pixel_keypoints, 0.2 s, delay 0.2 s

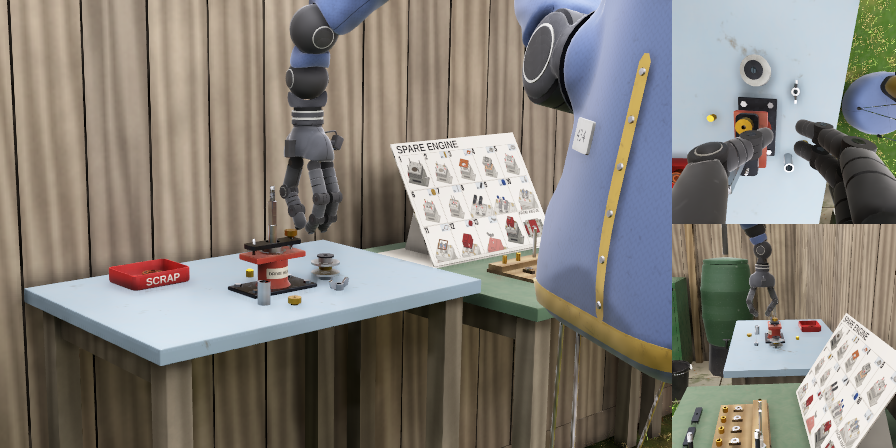R -51 -8 2060, 1 99 16, 64 12 -76, 27, tips 0 -26 177, 15 24 178, -15 24 178. Base. Camera 1322, 1 -98 -19

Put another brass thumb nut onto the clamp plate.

R467449472459543473477549471t500499500i500500500m500500500 B500500500
